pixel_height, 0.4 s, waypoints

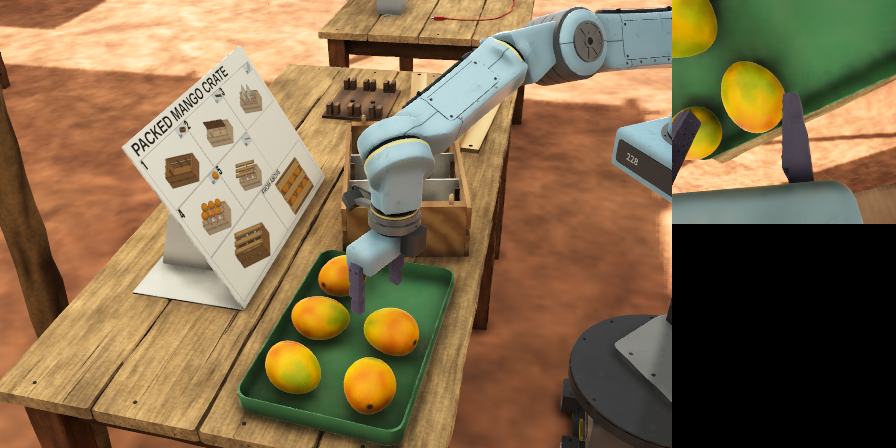R 53 617 814, -2 100 2, 66 0 75, 71. Camera 708, -2 54 84, 100 4 0

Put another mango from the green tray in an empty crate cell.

R405310045500501500501
